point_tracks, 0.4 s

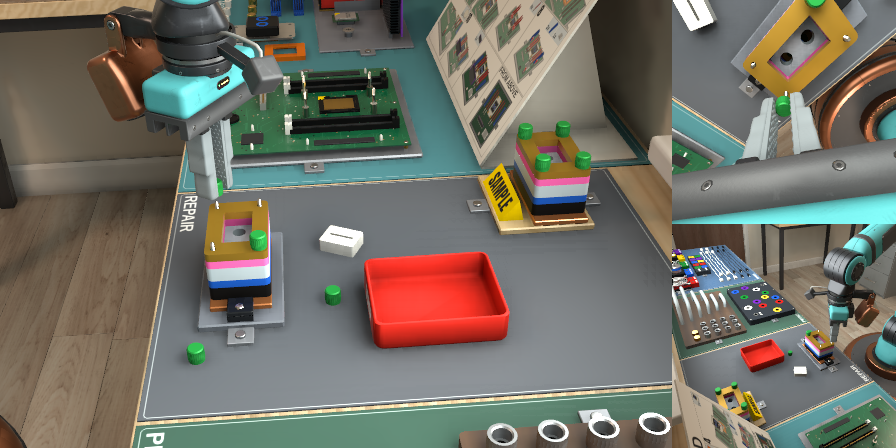R -119 -42 824, 3 84 55, -48 49 -73, 14. Camera 506, -3 -84 -55
0: (198.6, 63.2, 0.758)
1: (222.9, 171.6, 0.836)
2: (202.5, 187.3, 0.812)

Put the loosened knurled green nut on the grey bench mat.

0: (191.9, 38.5, 0.797)
1: (215.6, 150.3, 0.863)
2: (195.9, 152.3, 0.861)
